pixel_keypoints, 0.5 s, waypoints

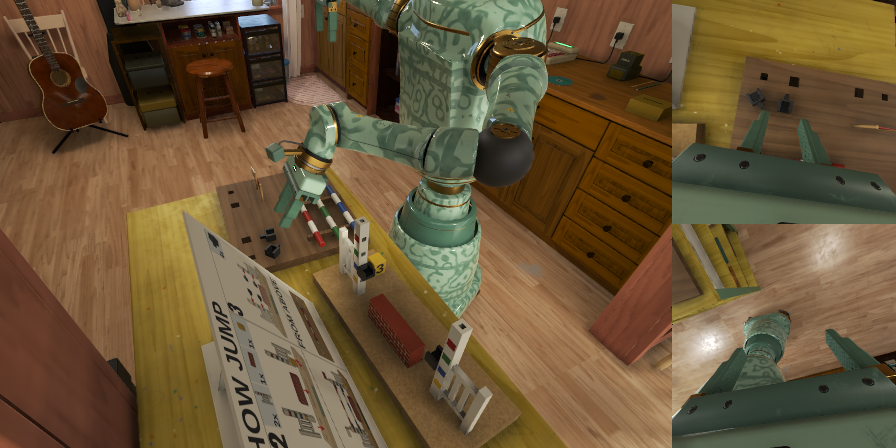R -29 -543 1047, 1 76 65, -32 -62 72, 110. L -109 -19 763, -48 76 44, -31 -61 72, 41. Base. Camera 559, -1 -76 -65

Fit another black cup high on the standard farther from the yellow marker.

R488142500 L460443526432497523438524524 B500500500
